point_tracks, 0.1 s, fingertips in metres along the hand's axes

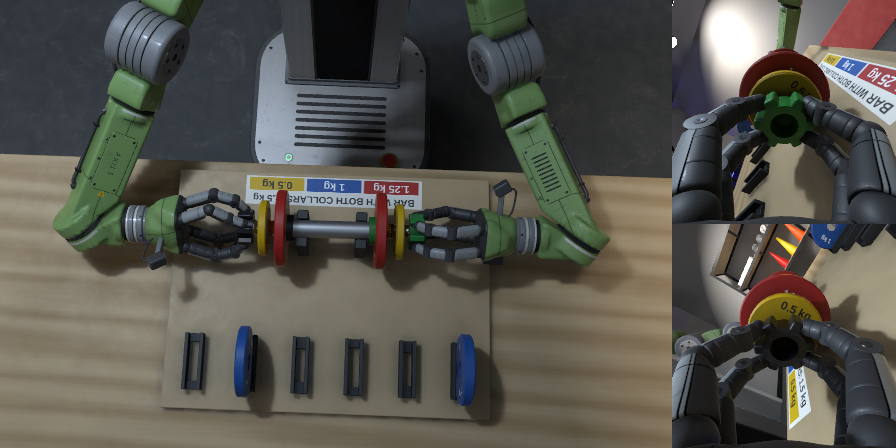R -150 5 1272, 100 3 -1, -2 72 69, 28, tips 18 -23 145, 18 21 145, -18 24 145, -18 -21 145. L 134 13 1270, -100 -4 1, 2 -34 94, 30, tips 18 23 145, 18 -23 146, -18 -21 145, -18 23 145. Base. Camera 1327, 0 -23 -97
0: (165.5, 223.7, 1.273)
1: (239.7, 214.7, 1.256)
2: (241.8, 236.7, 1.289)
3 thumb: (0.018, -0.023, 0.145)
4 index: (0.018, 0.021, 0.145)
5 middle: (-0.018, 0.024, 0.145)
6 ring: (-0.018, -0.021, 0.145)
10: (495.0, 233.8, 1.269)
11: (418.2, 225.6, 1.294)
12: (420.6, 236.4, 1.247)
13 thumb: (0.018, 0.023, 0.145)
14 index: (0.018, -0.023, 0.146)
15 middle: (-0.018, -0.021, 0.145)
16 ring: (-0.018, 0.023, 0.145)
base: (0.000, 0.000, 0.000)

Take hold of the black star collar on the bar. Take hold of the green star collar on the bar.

0: (165.3, 223.1, 1.274)
1: (239.4, 222.5, 1.256)
2: (241.7, 229.3, 1.288)
3 thumb: (0.019, 0.001, 0.134)
4 index: (0.018, -0.013, 0.127)
5 middle: (-0.018, -0.012, 0.127)
6 ring: (-0.018, 0.013, 0.128)
10: (494.9, 234.5, 1.269)
11: (418.2, 233.0, 1.288)
12: (420.3, 230.3, 1.253)
13 thumb: (0.019, 0.002, 0.137)
14 index: (0.018, 0.008, 0.132)
15 middle: (-0.018, 0.006, 0.133)
16 ring: (-0.018, -0.007, 0.132)
